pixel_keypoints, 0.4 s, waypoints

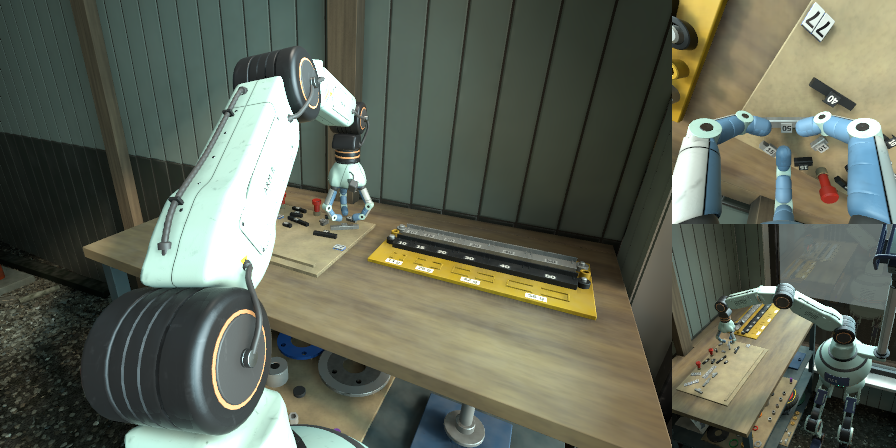R 26 -14 972, -1 92 40, -92 -16 35, 31, tips 0 -24 133, 20 11 132, -21 11 132. Base. Camera 414, 0 -92 -40

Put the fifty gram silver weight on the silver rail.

R509442513516510514501506511t500500500i500500500m500500500 B500500500
